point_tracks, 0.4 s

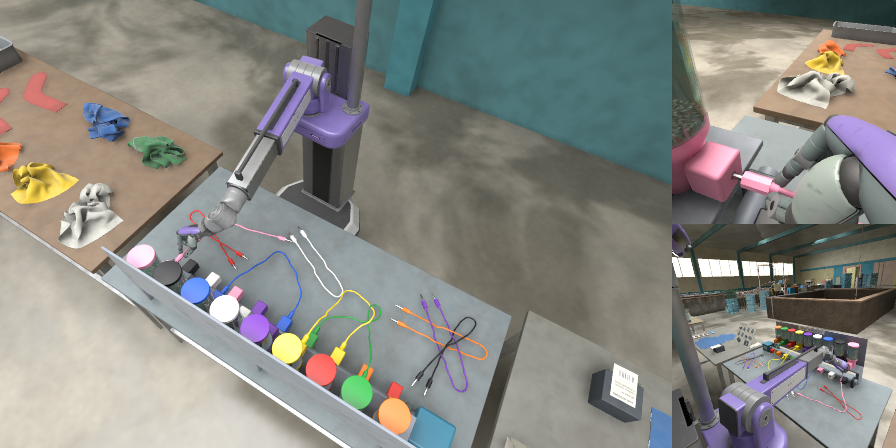R -532 102 1295, -33 85 41, -86 -45 24, 0, tips 16 39 122, 16 61 122, 7 35 81, -9 31 74, -18 31 67. Base. Camera 1309, 6 -56 -83
0: (188.8, 222.8, 1.246)
1: (185.2, 253.3, 1.292)
2: (180.9, 250.7, 1.297)
3: (0.016, 0.039, 0.122)
4: (0.016, 0.061, 0.122)
5: (0.007, 0.035, 0.081)
6: (-0.009, 0.031, 0.074)
7: (-0.018, 0.031, 0.067)
base: (0.000, 0.000, 0.000)

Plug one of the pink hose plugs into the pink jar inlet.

0: (187.4, 224.0, 1.241)
1: (184.3, 254.5, 1.289)
2: (179.9, 251.9, 1.294)
3: (0.018, 0.066, 0.109)
4: (0.020, 0.036, 0.112)
5: (0.007, 0.034, 0.079)
6: (-0.009, 0.030, 0.071)
7: (-0.017, 0.031, 0.064)
